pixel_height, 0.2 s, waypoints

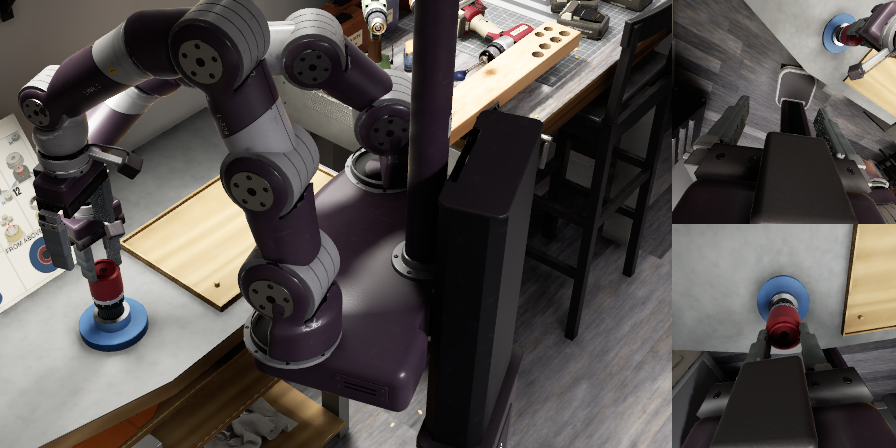R -408 1158 1283, 1 100 0, 65 0 76, 43. L -355 910 1067, 0 100 0, 36 0 93, 94. Base. Camera 1309, -1 64 77, 100 1 0

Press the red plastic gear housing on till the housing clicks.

R102269140499500501490 L083235399500500500500 B500500500
